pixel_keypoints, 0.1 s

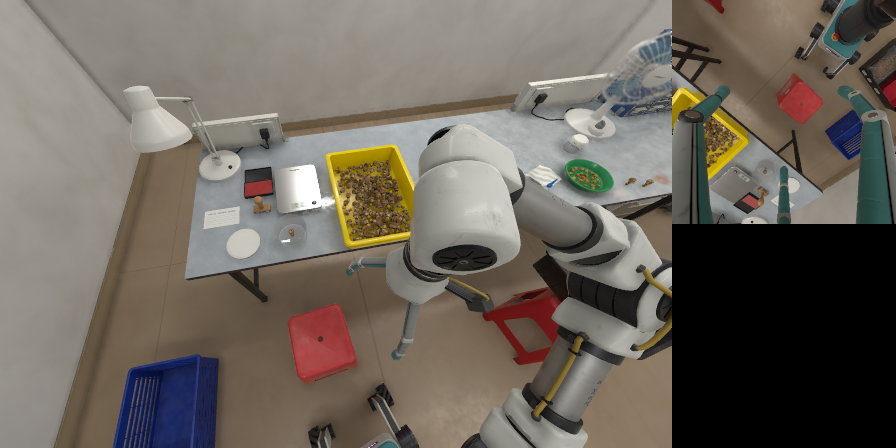R 110 143 465, 0 50 87, -89 39 -22, 175, tips 0 -96 200, 83 48 200, -83 48 200. Base. Camera 762, 0 -50 -87

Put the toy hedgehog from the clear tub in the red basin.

R571582500
